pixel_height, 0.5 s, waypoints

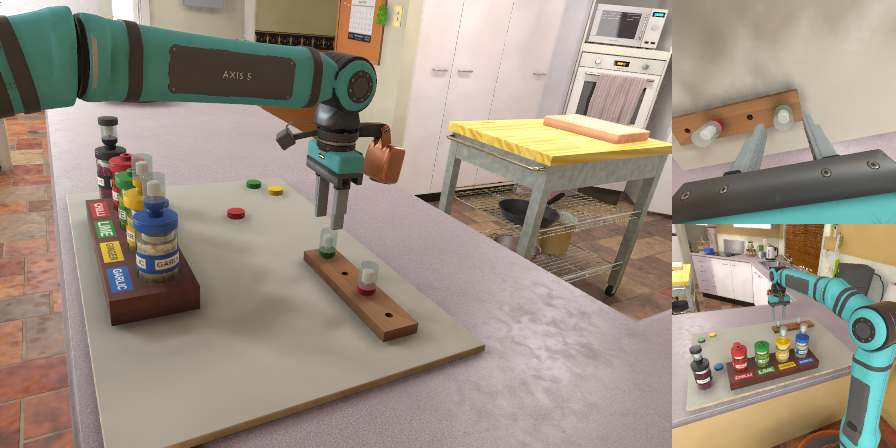R 18 324 781, -1 100 0, -48 0 88, 48. Camera 432, 4 40 92, 100 -9 0

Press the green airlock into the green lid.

R328231077500500500500
